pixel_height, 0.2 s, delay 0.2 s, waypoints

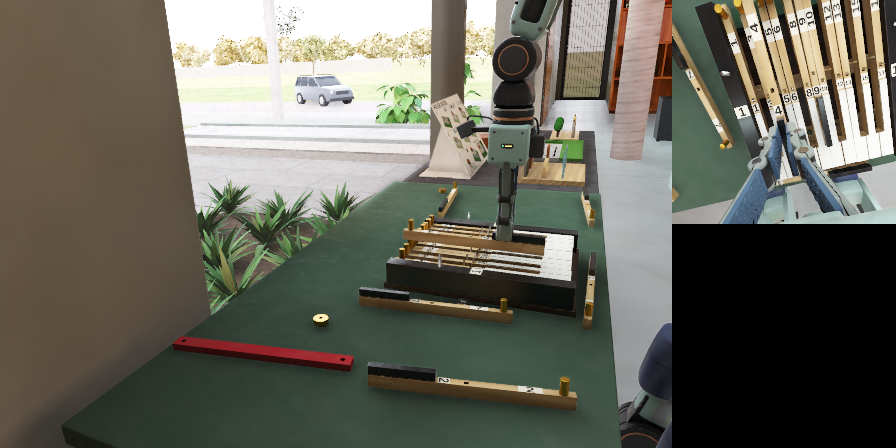R 281 303 821, -1 100 1, 44 0 90, 9. Base. Camera 405, -2 32 95, 100 5 0

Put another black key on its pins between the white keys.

R502227100500500500491 B500500500
